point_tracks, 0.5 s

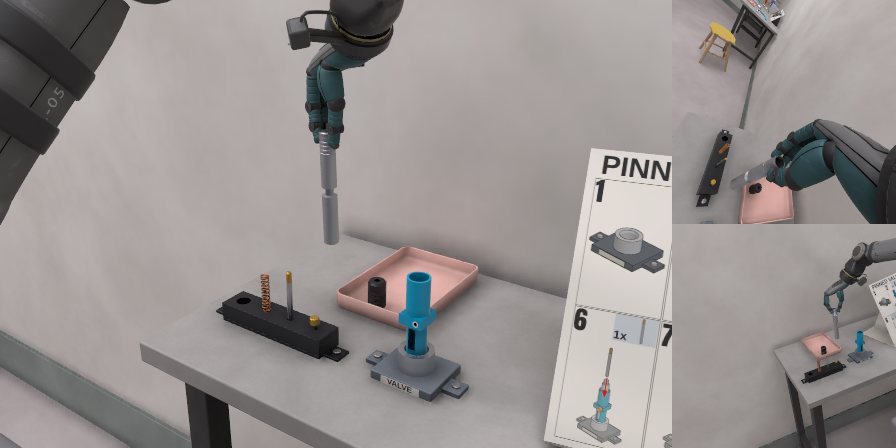R -7 -98 782, 1 92 39, -36 -36 86, 10, tips 13 27 105, 21 51 106, 6 49 105. Base. Camera 1284, -1 -92 -39
0: (326.3, 19.3, 0.735)
1: (333.2, 136.6, 0.769)
2: (323.5, 129.5, 0.795)
3: (0.013, 0.027, 0.105)
4: (0.021, 0.051, 0.106)
5: (0.006, 0.049, 0.105)
base: (0.000, 0.000, 0.000)

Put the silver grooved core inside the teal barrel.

0: (426.3, 19.8, 0.677)
1: (426.7, 145.5, 0.715)
2: (417.5, 140.2, 0.732)
3: (0.014, 0.036, 0.103)
4: (0.019, 0.044, 0.104)
5: (0.005, 0.047, 0.105)
